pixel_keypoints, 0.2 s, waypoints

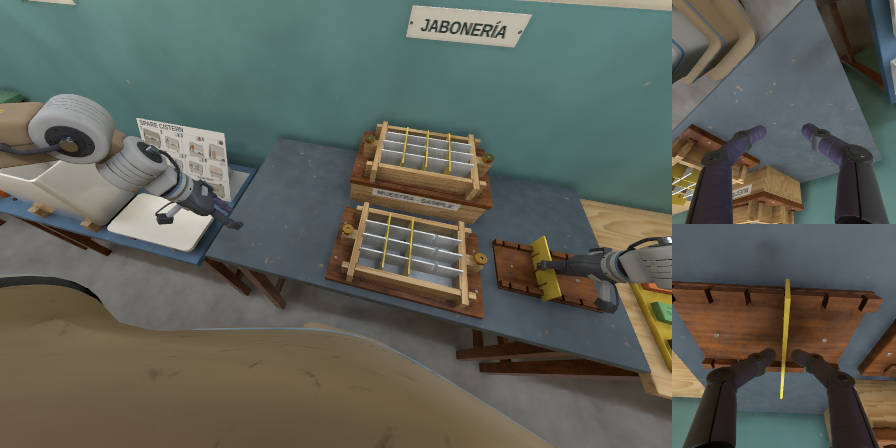R 553 116 573, 9 23 97, -97 -21 14, 17, tips 0 -17 146, 0 16 147. L -266 -20 577, 27 33 91, -64 -65 42, 40, tips 0 29 146, 0 -28 147. Base. Head 15 57. Camera 605, 0 -54 -84

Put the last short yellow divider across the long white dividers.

R763564499719568501708564499t500504501i500494500 L358456500393477497401496503t500500500i500500500
